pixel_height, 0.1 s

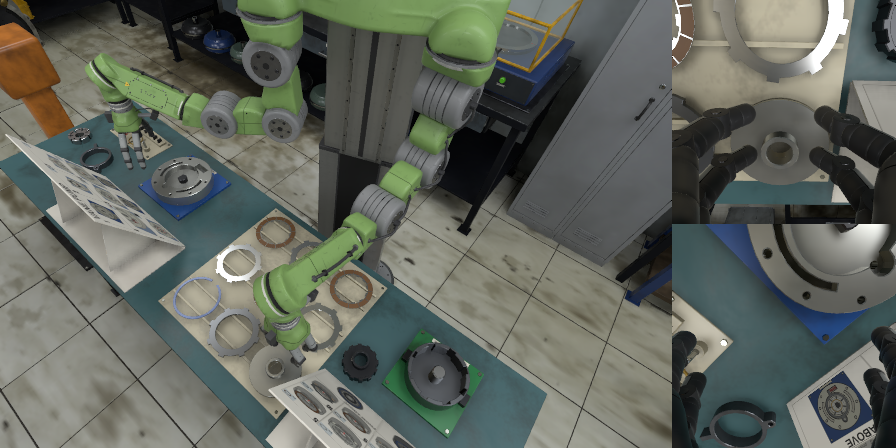R -562 808 909, 0 100 0, 13 0 -99, 126, tips 18 -74 147, 18 74 147, -18 74 147, -18 -74 147. L -60 834 312, 2 100 1, 77 0 -64, 43, tips 18 30 146, 18 -29 147, -18 -29 147, -18 29 147. Base. Camera 917, 4 78 62, 100 -5 0

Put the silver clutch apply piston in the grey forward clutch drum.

R140148110500500500500i500500500m500500500r500500500 L278350081499500502501t500501500i500500500m500500500r500500500 B500500500
